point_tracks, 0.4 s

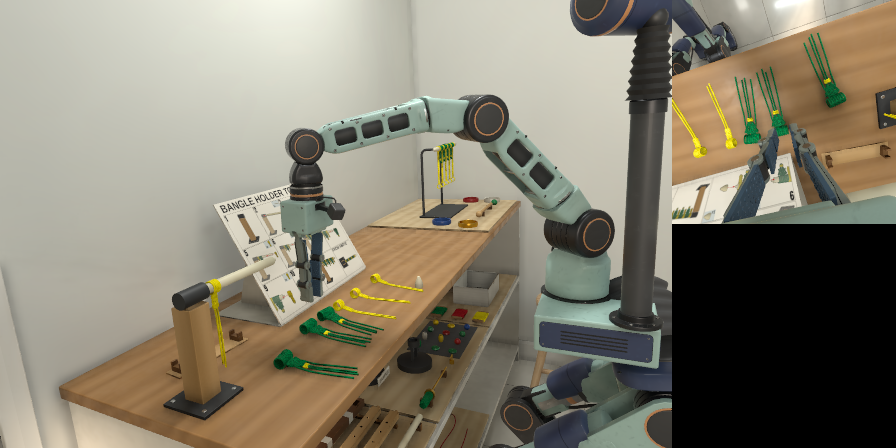R -48 128 949, 4 97 23, -52 21 -83, 22. Base. Camera 423, -8 -97 -21
0: (307.5, 228.7, 0.922)
1: (316.4, 284.0, 0.966)
2: (304.5, 290.8, 0.932)
base: (0.000, 0.000, 0.000)

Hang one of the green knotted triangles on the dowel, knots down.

0: (308.4, 247.9, 0.939)
1: (319.0, 301.6, 0.981)
2: (307.5, 309.1, 0.946)
